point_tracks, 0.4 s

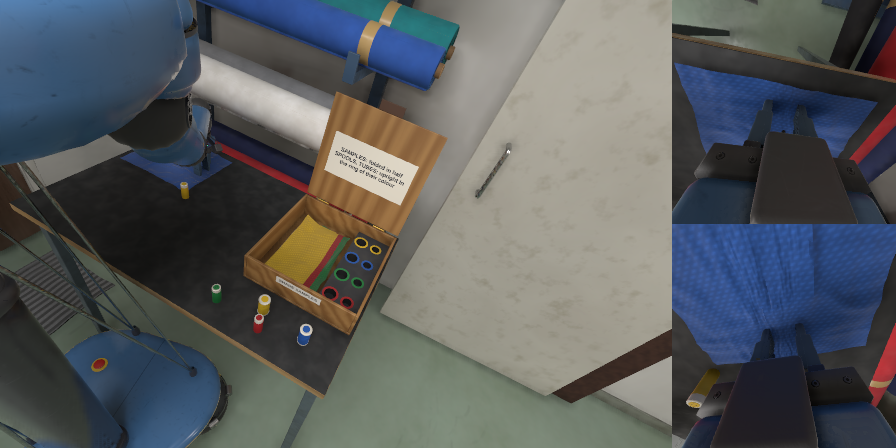R -482 -198 1157, -22 71 67, 42 -55 72, 33. L -657 -287 1193, -22 71 67, 42 -55 72, 32. Base. Camera 753, 22 -71 -67
0: (199.1, 138.5, 1.077)
1: (195.7, 171.2, 1.138)
2: (206.3, 164.9, 1.176)
10: (152.9, 115.6, 1.113)
11: (163.6, 143.1, 1.212)
12: (152.0, 148.4, 1.174)
base: (0.000, 0.000, 0.000)

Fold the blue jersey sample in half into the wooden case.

0: (199.2, 139.1, 1.079)
1: (196.3, 171.4, 1.142)
2: (205.8, 165.7, 1.176)
10: (153.2, 116.3, 1.116)
11: (163.1, 144.1, 1.213)
12: (152.7, 148.9, 1.178)
